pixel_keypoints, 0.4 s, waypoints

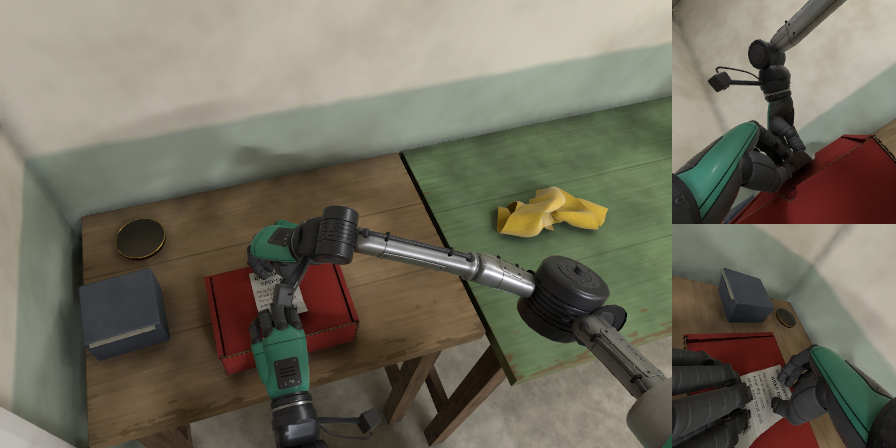R -103 88 853, -4 56 83, -86 -45 26, 22, tips 15 28 124, 21 65 126, 4 65 125, -13 66 122, -28 68 109. L -82 142 808, -22 -42 88, 8 89 44, 0, tips 16 -41 123, 22 -52 125, 4 -51 125, -12 -47 120, -27 -49 109. Base. Camera 851, 4 -57 -82

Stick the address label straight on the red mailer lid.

R434526515448590514430575512t501500501i501500500m500500501r500500500l500499500 L459706496449639497447624497t500503500i500497500m500497500r500497500l500496500 B500500500
